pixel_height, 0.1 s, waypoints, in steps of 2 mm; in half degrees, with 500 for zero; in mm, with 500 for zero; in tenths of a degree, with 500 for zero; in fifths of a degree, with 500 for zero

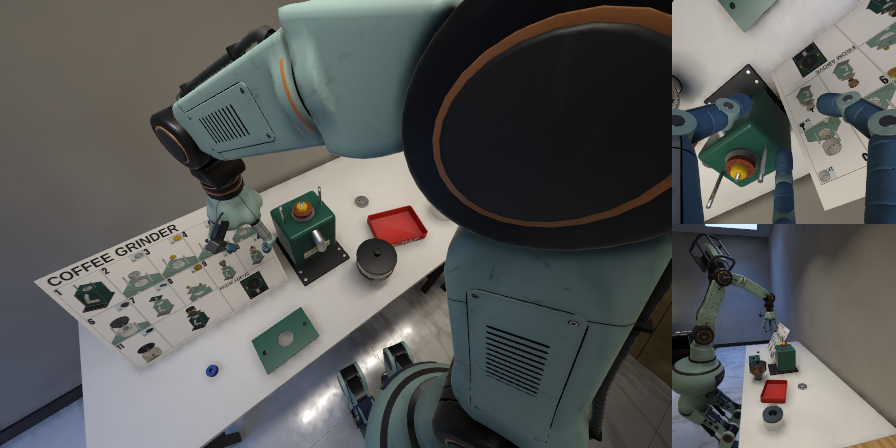R -178 432 283, 0 100 0, -85 0 53, 63, tips 0 -39 146, 34 20 146, -34 20 147. Base. Head -22 53. Camera 1452, 0 80 60, 100 0 0

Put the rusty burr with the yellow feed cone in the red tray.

R265216519501511500502t500499500i501500500m500500500 B500499500 E502500
